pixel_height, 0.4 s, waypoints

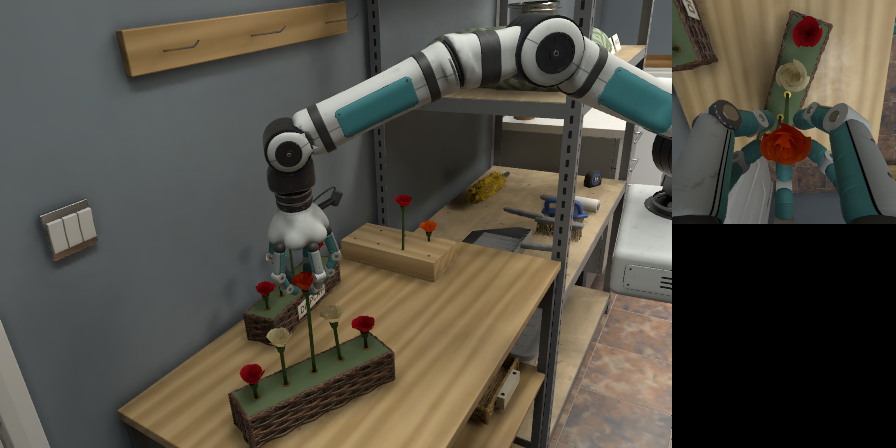R -90 468 831, 1 99 10, -10 10 -99, 40, tips 0 -28 146, 27 -8 147, 16 23 147, -16 23 146, -27 -8 146. Base. Camera 744, -3 40 91, 100 8 0

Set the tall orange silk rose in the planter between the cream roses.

R305292247499500499485t500505498i493503497m494492497r504494497l508504496 B500500500
